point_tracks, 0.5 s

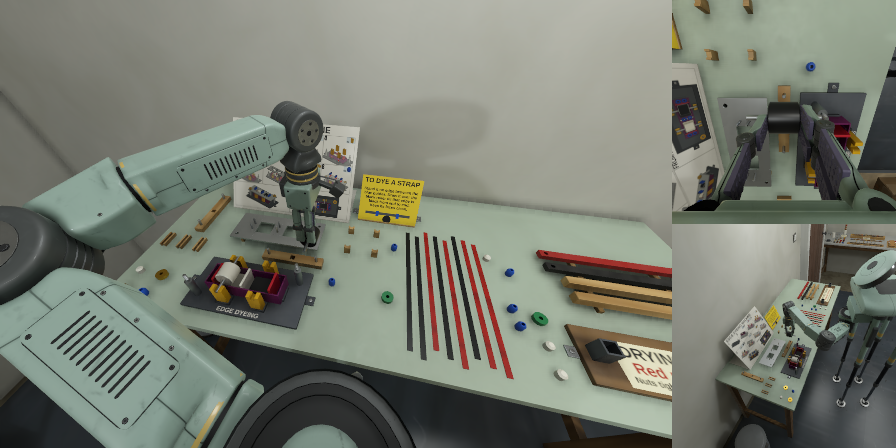R -66 10 571, 0 71 70, -20 69 -70, 39. Base. Camera 552, 0 -72 -70
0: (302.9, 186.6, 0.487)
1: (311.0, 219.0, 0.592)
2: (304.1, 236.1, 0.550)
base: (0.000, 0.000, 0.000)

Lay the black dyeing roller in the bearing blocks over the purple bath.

0: (249.0, 207.1, 0.431)
1: (264.8, 245.6, 0.521)
2: (261.0, 252.6, 0.507)
